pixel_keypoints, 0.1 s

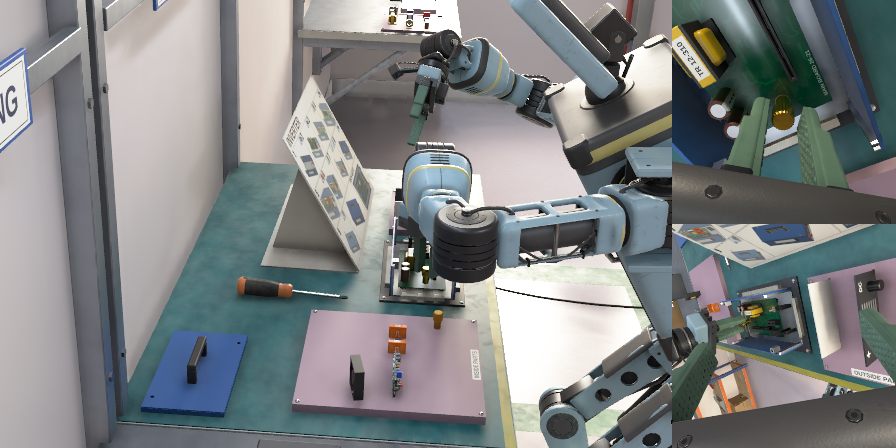R 167 -208 2153, -31 87 -37, 3 40 92, 110. L 168 81 1865, -2 91 41, 71 30 -64, 23. Base. Camera 877, 3 -91 -41

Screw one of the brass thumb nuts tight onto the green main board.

R592285500 L593475500601567505577561495 B500500500
